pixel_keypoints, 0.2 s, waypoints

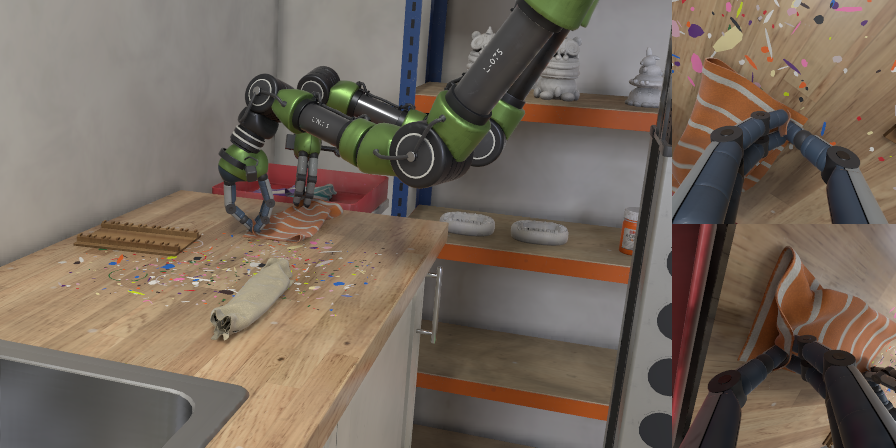R -72 -54 1642, -10 99 -12, 23 -10 -97, 0, tips 0 -6 146, 12 5 148, -12 6 147. L -154 -2 1456, 13 93 34, -97 19 -16, 0, tips 0 5 146, 12 -5 147, -12 -4 147. Base. Camera 1330, 5 -96 -27

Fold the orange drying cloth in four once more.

R470379504462462502464460502t500511495i500490496m500493497 L408406500t500491496i500507496m500507497 B500500500
